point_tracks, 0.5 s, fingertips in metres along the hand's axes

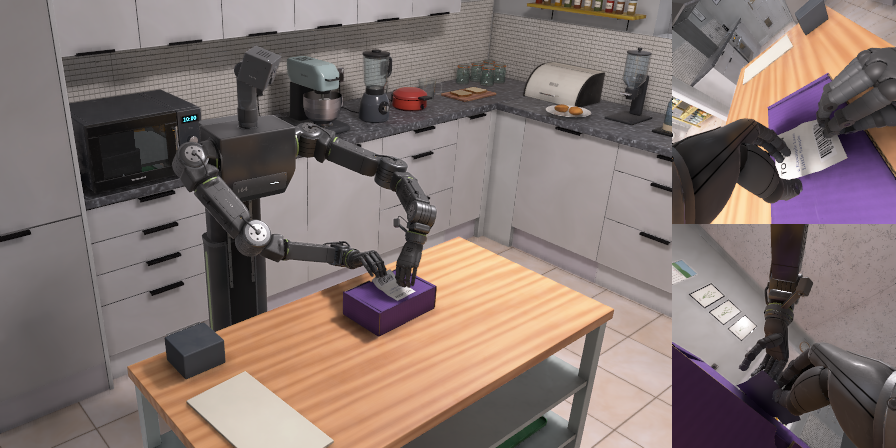R 141 151 2039, 54 68 -49, 25 -69 -68, 0, tips 12 35 103, 17 44 104, 3 44 105, -10 42 101, -23 41 92. L 204 164 2009, 5 84 54, 47 -49 73, 30, tips 12 -18 105, 18 -61 106, 4 -61 106, -11 -61 102, -23 -63 92. Base. Camera 1107, 1 -91 -42
0: (359.3, 245.2, 2.098)
1: (380.6, 275.1, 2.046)
2: (382.6, 270.9, 2.033)
3 thumb: (0.012, 0.035, 0.103)
4 index: (0.017, 0.044, 0.104)
5 middle: (0.003, 0.044, 0.105)
6 ring: (-0.010, 0.042, 0.101)
7 little: (-0.023, 0.041, 0.092)
10: (403.7, 244.7, 1.944)
11: (406.8, 273.4, 2.027)
12: (400.3, 282.7, 1.990)
13 thumb: (0.012, -0.018, 0.105)
14 index: (0.018, -0.061, 0.106)
15 middle: (0.004, -0.061, 0.106)
16 ring: (-0.011, -0.061, 0.102)
17 little: (-0.023, -0.063, 0.092)
base: (0.000, 0.000, 0.000)

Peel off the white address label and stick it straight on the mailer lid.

0: (359.8, 243.5, 2.095)
1: (381.1, 273.4, 2.043)
2: (383.1, 269.2, 2.029)
3 thumb: (0.012, 0.043, 0.100)
4 index: (0.017, 0.037, 0.101)
5 middle: (0.003, 0.040, 0.103)
6 ring: (-0.010, 0.041, 0.101)
10: (400.3, 253.6, 1.948)
11: (403.5, 282.2, 2.030)
12: (396.8, 291.5, 1.993)
14 index: (0.018, -0.060, 0.106)
16 ring: (-0.011, -0.062, 0.102)
